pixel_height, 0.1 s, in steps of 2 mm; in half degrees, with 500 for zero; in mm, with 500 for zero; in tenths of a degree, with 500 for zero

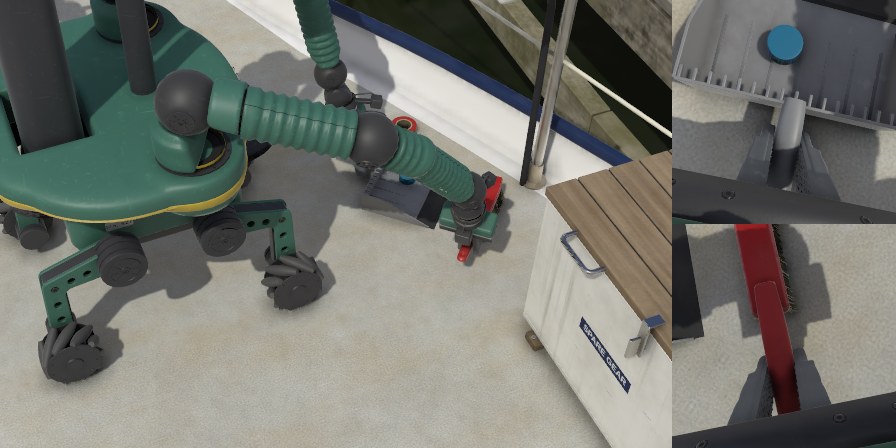R 288 1691 1535, 13 94 31, 93 0 -37, 22. L 68 1708 1793, 29 95 -11, -37 1 -93, 22. Base. Camera 1736, 0 73 69, 100 0 0

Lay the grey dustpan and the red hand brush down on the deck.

R467245020497500501538 L363166013501500501537 B500500500
